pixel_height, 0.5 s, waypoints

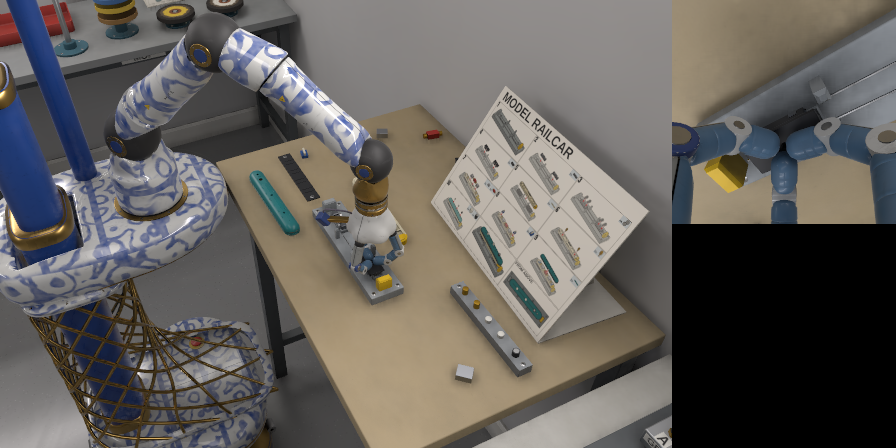R 39 915 890, 0 100 0, 59 0 81, 6, tips 0 -12 130, 9 6 130, -9 5 130. Base. Camera 950, -2 67 74, 100 3 0

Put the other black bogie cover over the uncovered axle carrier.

R371256053500500500510t500496502i504502502m496502502 B500500500
